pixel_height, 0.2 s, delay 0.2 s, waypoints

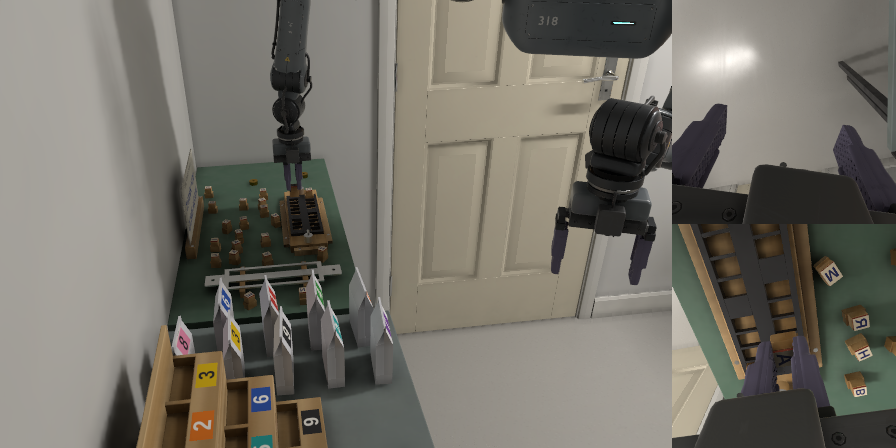R -128 677 1446, 0 100 0, -99 0 -13, 17. L 360 482 726, 0 100 0, -95 0 30, 94. Base. Camera 773, -1 48 87, 100 2 0

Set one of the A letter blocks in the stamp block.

R293185091496500502492 L594267291 B500500500
